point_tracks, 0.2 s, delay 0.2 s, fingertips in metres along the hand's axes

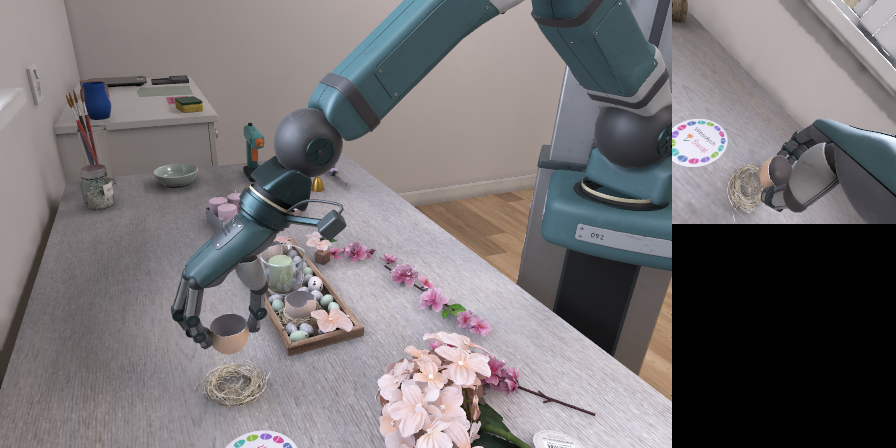R -128 123 587, 0 90 43, -91 18 -37, 41, tips 16 17 125, 21 74 126, 4 73 126. Camera 451, 0 -91 -42
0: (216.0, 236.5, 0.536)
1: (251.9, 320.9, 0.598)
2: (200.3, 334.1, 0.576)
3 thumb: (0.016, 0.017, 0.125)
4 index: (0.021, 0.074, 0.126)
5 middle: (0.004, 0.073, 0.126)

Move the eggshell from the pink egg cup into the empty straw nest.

0: (217.4, 241.9, 0.536)
1: (246.7, 327.4, 0.596)
2: (207.6, 337.4, 0.579)
3 thumb: (0.016, 0.022, 0.124)
4 index: (0.021, 0.071, 0.125)
5 middle: (0.004, 0.071, 0.125)
